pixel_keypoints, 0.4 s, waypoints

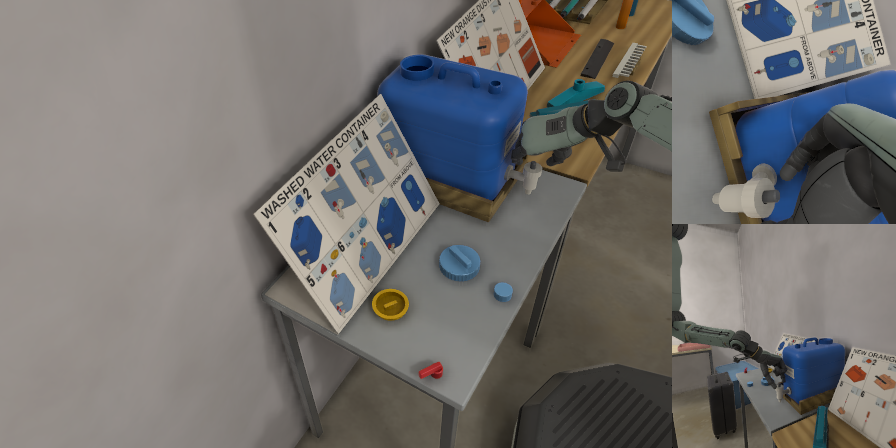R 443 -142 1214, 16 26 95, -98 -6 19, 30, tips 20 22 149, 20 90 151, 8 52 89, -13 49 79. Camera 935, -10 -69 -71

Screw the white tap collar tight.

R735306481731376466703370466t500500500r500500500
